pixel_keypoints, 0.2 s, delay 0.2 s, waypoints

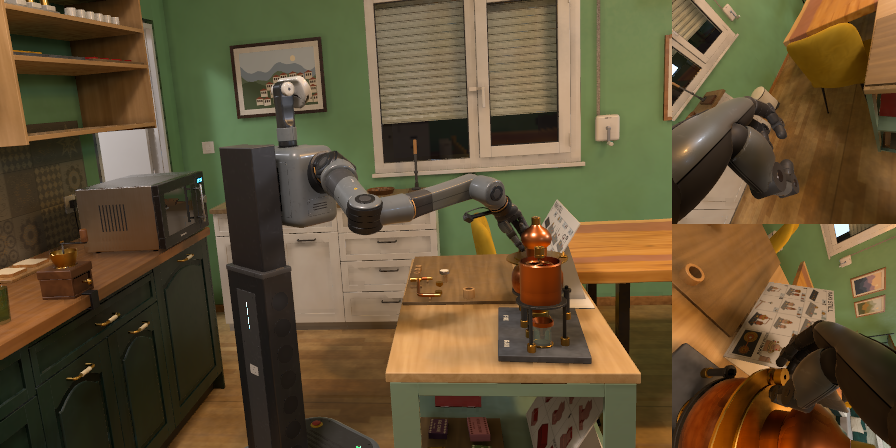R 537 60 1819, 51 86 1, 34 -21 92, 27, tips 17 25 123, 26 69 125, 6 69 125, -13 40 66. L -9 -114 2649, 8 98 20, -81 18 -56, 17, tips 17 -23 108, 26 -69 109, 6 -44 75, -13 -40 67. Base. Camera 1464, -8 -98 -20

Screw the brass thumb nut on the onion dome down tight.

R662476500682531503683527497t501513497i500494499m500494498r500500499 L495416500492459499501457501t500501500i500500500m500500499r500500499 B500500500
